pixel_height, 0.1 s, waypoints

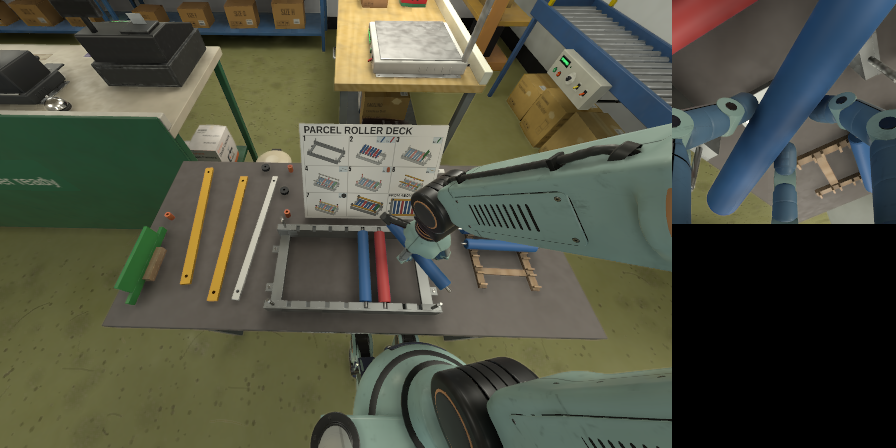R 207 519 222, 18 98 11, 83 -21 51, 38, tips 0 -29 147, 22 14 146, -22 14 146. Base. Head 1 60. Camera 645, 0 87 50, 100 0 0

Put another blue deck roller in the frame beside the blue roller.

R368251131500549501486t500505499i498498499m503498499 B500500500 E499500
